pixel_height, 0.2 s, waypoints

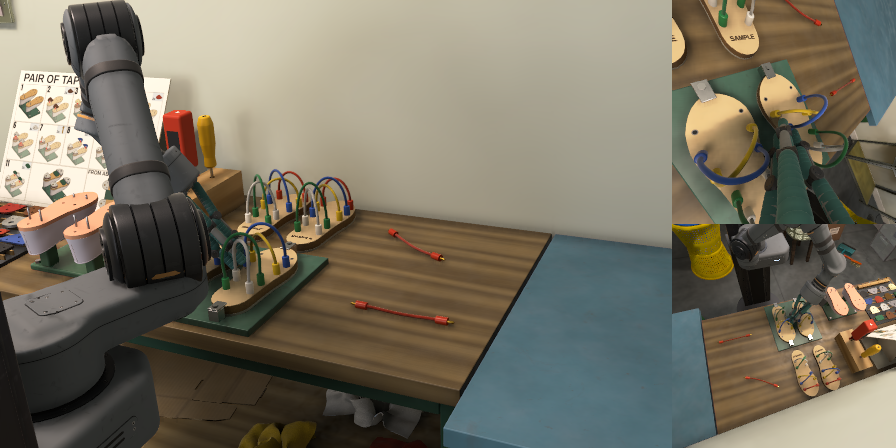R -191 546 1193, 61 79 -6, 79 -61 -6, 14. Base. Camera 598, -2 39 92, 100 6 0

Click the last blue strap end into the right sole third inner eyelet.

R239262040500500501486 B500500500
